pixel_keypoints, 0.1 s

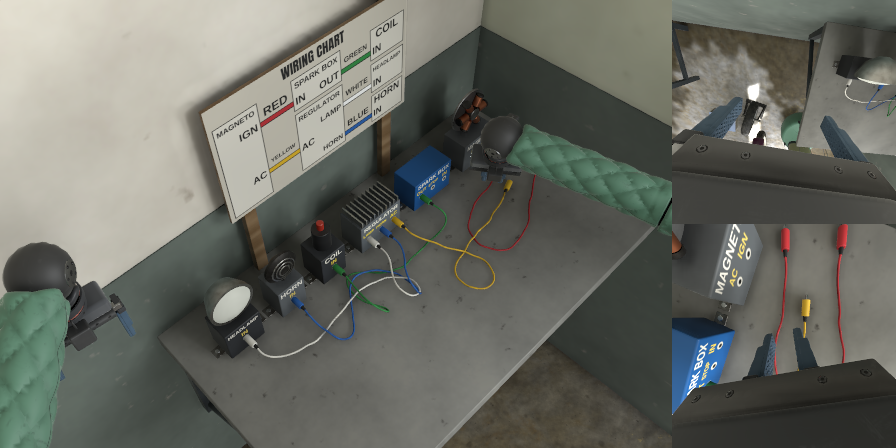R 367 -111 1598, 12 32 94, 98 14 -17, 26. L -377 195 1062, 6 61 79, 80 -50 33, 110. Base. Camera 1288, -6 -61 -79

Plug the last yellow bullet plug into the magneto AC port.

R671390516659419515678427512 L230626500 B500500500
